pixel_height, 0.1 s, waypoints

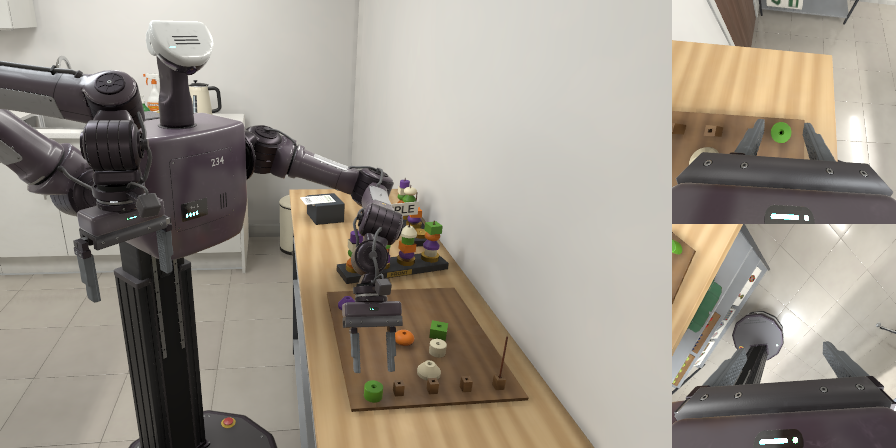R -302 385 682, 0 100 0, -62 0 -78, 110. L 95 621 787, 6 82 -57, -99 0 -11, 55. Base. Camera 702, 1 38 92, 100 -3 0

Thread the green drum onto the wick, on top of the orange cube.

R131277318 L373368074499500500500 B500500500
